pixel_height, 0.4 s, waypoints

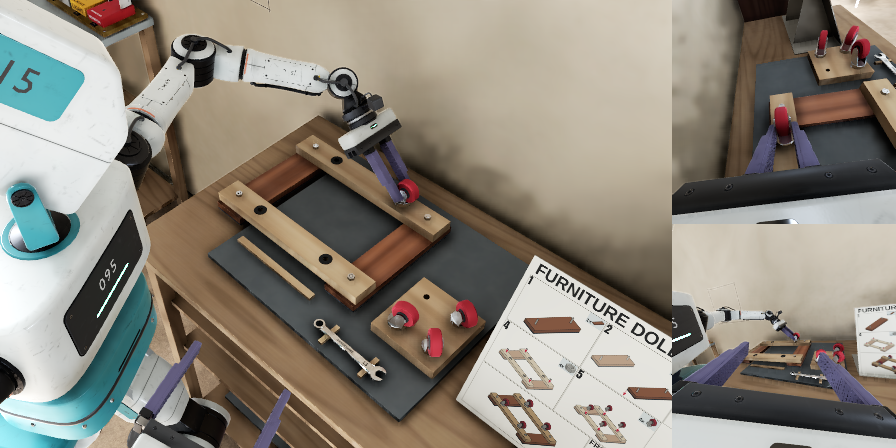R -128 821 489, 36 7 93, 88 29 -37, 128. L 149 993 1036, 50 70 -50, -71 0 -71, 28. Base. Camera 1076, 1 73 69, 100 -1 0

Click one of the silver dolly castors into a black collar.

R237375255500500500500 L401197064501500501473 B500500500
